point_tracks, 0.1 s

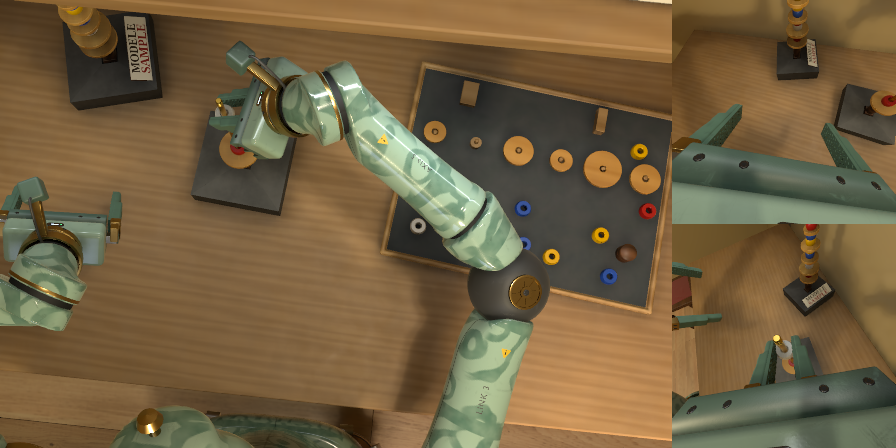R -142 -143 939, -67 -7 74, 29 -94 18, 21. L -350 -32 960, -17 -51 84, 97 6 24, 110. Base. Camera 1154, 0 -19 -98
0: (281.8, 106.4, 0.850)
1: (218.3, 125.7, 0.935)
2: (228.7, 96.3, 0.942)
10: (52.9, 247.4, 0.859)
11: (118.5, 201.5, 0.975)
12: (13.2, 194.8, 0.945)
base: (0.000, 0.000, 0.000)

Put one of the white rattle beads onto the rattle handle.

0: (284.6, 120.4, 0.898)
1: (224.4, 136.3, 0.983)
2: (233.3, 110.8, 0.990)
10: (53.1, 247.4, 0.859)
11: (118.5, 201.5, 0.975)
12: (13.3, 194.8, 0.944)
